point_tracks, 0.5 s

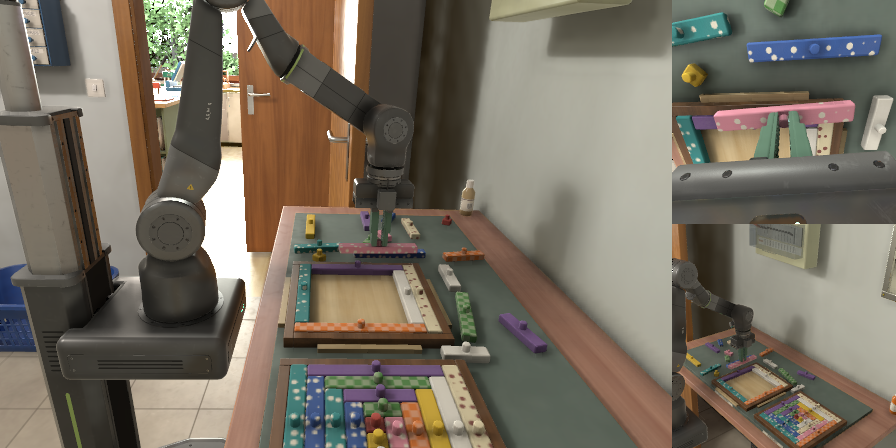R 87 30 873, -4 93 36, 99 1 10, 10. Base. Camera 427, 4 -93 -36
0: (382.9, 180.6, 0.829)
1: (370.6, 238.0, 0.871)
2: (385.3, 238.1, 0.874)
base: (0.000, 0.000, 0.000)

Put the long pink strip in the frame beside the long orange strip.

0: (376.3, 196.1, 0.720)
1: (361.5, 260.5, 0.762)
2: (377.3, 261.1, 0.764)
